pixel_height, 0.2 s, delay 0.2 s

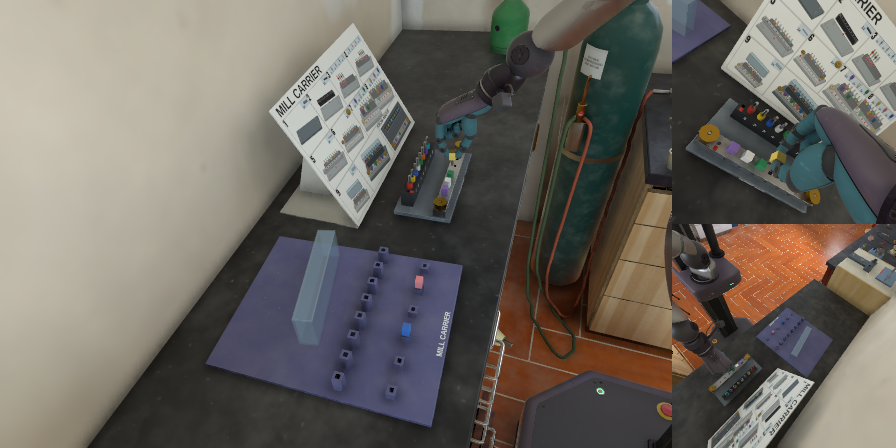R 170 569 798, -2 100 1, -93 -2 37, 0, tips 16 36 124, 17 58 125, 7 45 63, -11 42 56, -22 42 51. Base. Camera 673, -9 68 73, 99 13 0

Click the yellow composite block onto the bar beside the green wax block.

R453156071500501500500t502514495i502485494m500500500r500499500l501500500 B500500500
